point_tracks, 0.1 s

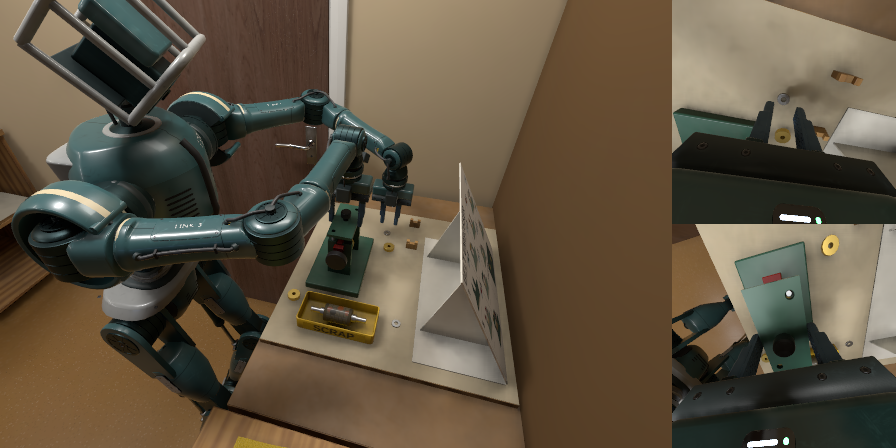R 25 -14 879, -2 79 62, 97 17 -19, 62. L 159 -14 1053, -1 78 62, 97 17 -20, 29. Base. Camera 715, 2 -78 -63
0: (346.8, 175.7, 0.805)
1: (329.1, 214.7, 0.887)
2: (360.9, 220.3, 0.872)
10: (392.9, 184.1, 0.978)
11: (396.4, 219.7, 1.048)
12: (380.2, 216.9, 1.058)
base: (0.000, 0.000, 0.000)

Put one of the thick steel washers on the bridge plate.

0: (346.7, 177.0, 0.808)
1: (330.7, 216.2, 0.889)
2: (359.0, 221.1, 0.875)
10: (392.8, 184.1, 0.978)
11: (396.4, 219.6, 1.048)
12: (380.1, 216.9, 1.057)
